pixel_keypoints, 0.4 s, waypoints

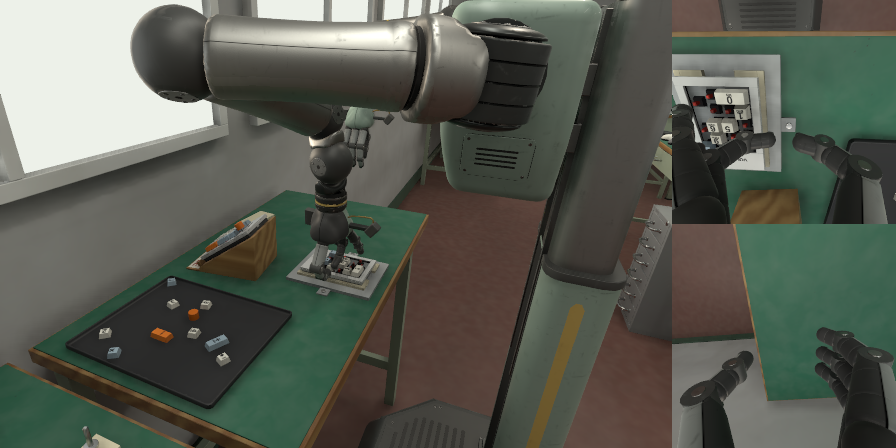R 67 -195 1174, -2 91 41, -38 37 -84, 72, tips 0 -45 145, 23 44 147, 0 44 147, -23 44 147. L -11 98 819, -1 89 46, -45 40 -80, 16, tips 0 18 129, 23 -98 133, 0 -16 130, -23 -95 135. Base. Camera 479, 3 -91 -41

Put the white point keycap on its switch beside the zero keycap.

R524336499527393499516404499t500500500i500500500m500500499r500501501 L428534337426631345445612353t500504500i500495496m500496500r500493494 B500500500
